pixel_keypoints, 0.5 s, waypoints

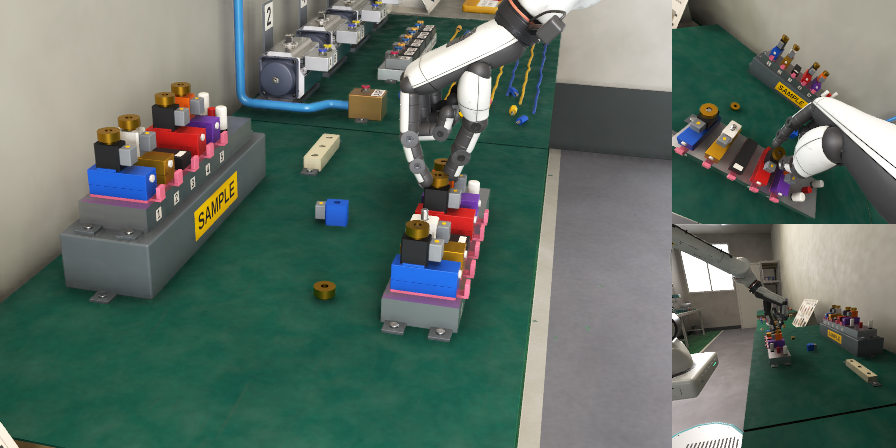R 130 -69 1114, -2 91 41, -97 -12 22, 0, tips 8 53 176, 37 82 179, 9 63 98, -14 59 88, -31 57 80. Base. Camera 517, 2 -91 -41

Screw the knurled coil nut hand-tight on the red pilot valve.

R609279500609418500593416500t516507496i489492496m500500500r500500499l500500500 B500500500
